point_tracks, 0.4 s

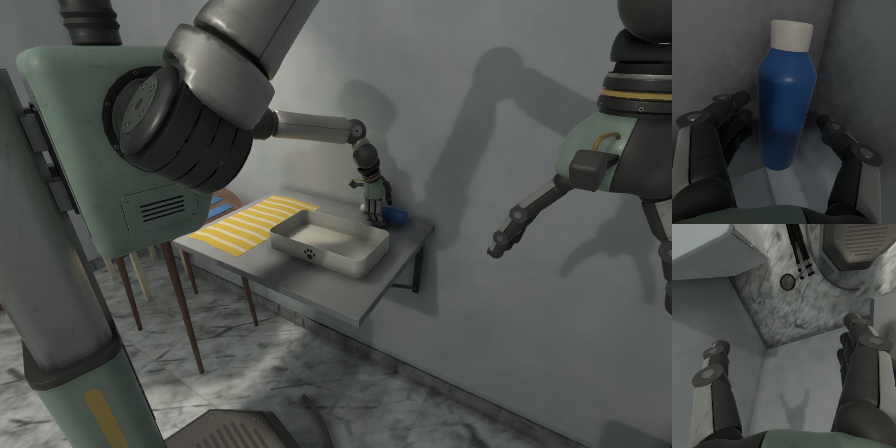R 246 40 333, 2 89 46, -67 -33 66, 126, tips 0 -75 145, 23 74 147, 0 74 147, -23 74 147. L 167 -47 1163, 33 69 64, 50 -70 51, 77, tips 0 48 145, 23 -46 147, 0 -46 147, -23 -47 147. Base. Camera 1338, -2 -89 -46
0: (626.3, 143.6, 0.278)
1: (679.0, 298.0, 0.285)
2: (506.3, 236.9, 0.382)
3: (0.000, -0.075, 0.145)
4: (0.023, 0.074, 0.147)
5: (0.000, 0.074, 0.147)
6: (-0.023, 0.074, 0.147)
10: (373.8, 183.2, 1.086)
11: (388.3, 200.3, 1.188)
12: (376.6, 219.3, 1.139)
13: (0.000, 0.048, 0.145)
14: (0.023, -0.046, 0.147)
15: (0.000, -0.046, 0.147)
16: (-0.023, -0.047, 0.147)
base: (0.000, 0.000, 0.000)

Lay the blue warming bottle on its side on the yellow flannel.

0: (626.0, 143.5, 0.278)
1: (679.0, 297.9, 0.285)
2: (506.2, 236.9, 0.382)
10: (373.8, 183.4, 1.087)
11: (387.9, 201.3, 1.186)
12: (377.1, 218.7, 1.141)
13: (0.000, 0.043, 0.145)
14: (0.023, -0.041, 0.147)
15: (0.000, -0.041, 0.147)
16: (-0.023, -0.041, 0.147)
base: (0.000, 0.000, -0.001)
